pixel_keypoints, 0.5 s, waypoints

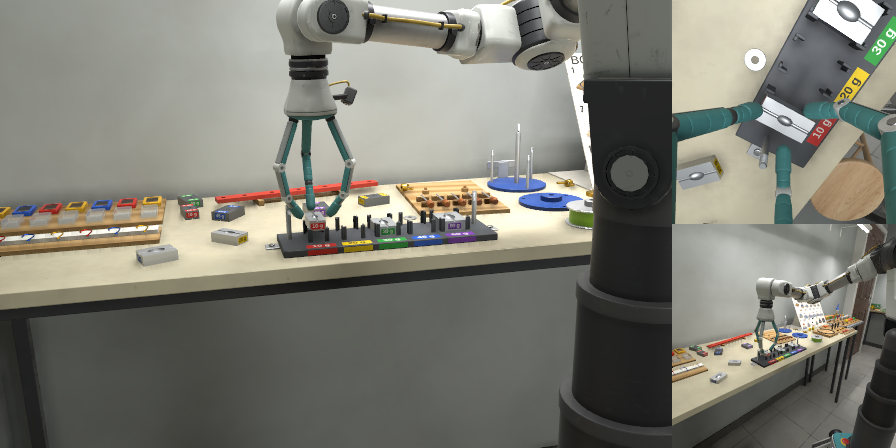R -35 -25 1141, 3 96 26, 18 26 -95, 43, tips 0 -29 199, 24 14 200, -24 13 200. Base. Camera 342, -3 -96 -27

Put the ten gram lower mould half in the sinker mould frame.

R474363500475470491479480509t500514500i489494500m510494500 B500500500
